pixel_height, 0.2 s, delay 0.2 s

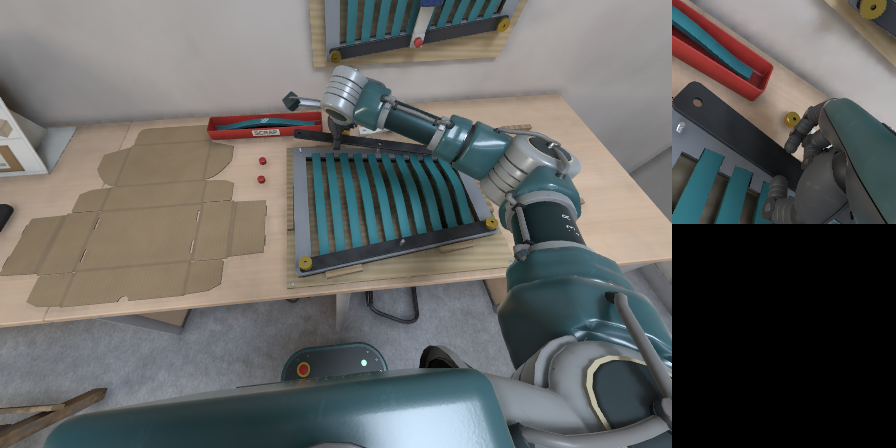R 2 472 523, 0 100 0, 3 0 100, 15, tips 18 26 107, 17 66 108, 6 45 63, -10 43 56, -22 42 51. Base. Head -6 60. Camera 533, 0 87 49, 100 0 0

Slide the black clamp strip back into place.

R336140060500499499485t500504498i501493497r500499500l500500500 B500500500
